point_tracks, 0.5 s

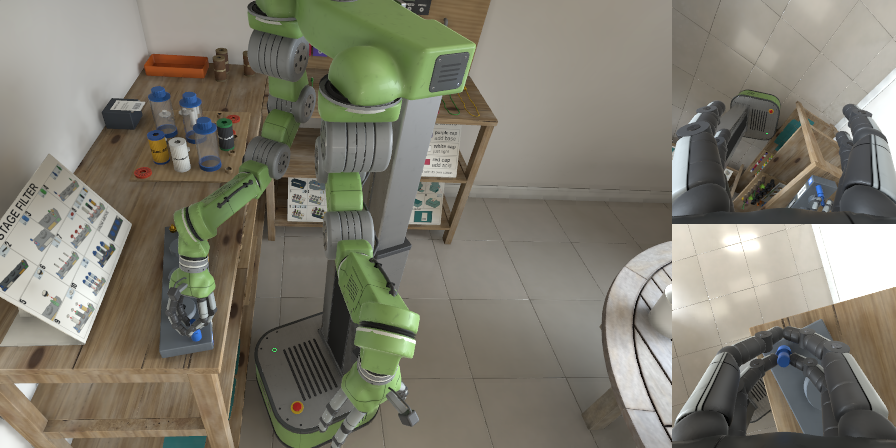R -335 234 981, -16 94 31, -98 -19 9, 0, tips 18 -7 146, 18 6 146, -18 13 147, -18 -14 147. L 49 326 749, -8 73 68, -80 36 -47, 126, tips 18 74 147, 18 -74 147, -18 -74 147, -18 74 147. Base. Camera 965, 8 -73 -68
0: (191.7, 278.3, 0.943)
1: (193.1, 326.1, 0.980)
2: (184.9, 324.2, 0.982)
3: (0.018, -0.007, 0.146)
4: (0.018, 0.006, 0.146)
5: (-0.018, 0.013, 0.147)
6: (-0.018, -0.014, 0.147)
10: (372.5, 376.0, 0.667)
11: (329.2, 433.7, 0.714)
12: (393.9, 386.5, 0.783)
13: (0.018, 0.074, 0.147)
14: (0.018, -0.074, 0.147)
15: (-0.018, -0.074, 0.147)
16: (-0.018, 0.074, 0.147)
base: (0.000, 0.000, 0.000)

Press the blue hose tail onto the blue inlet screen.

0: (193.2, 284.9, 0.957)
1: (194.5, 331.9, 0.994)
2: (186.3, 330.0, 0.996)
3: (0.018, -0.005, 0.145)
4: (0.018, 0.003, 0.144)
5: (-0.018, 0.006, 0.145)
6: (-0.018, -0.008, 0.145)
10: (373.3, 374.6, 0.668)
11: (330.0, 432.5, 0.715)
12: (394.6, 385.4, 0.784)
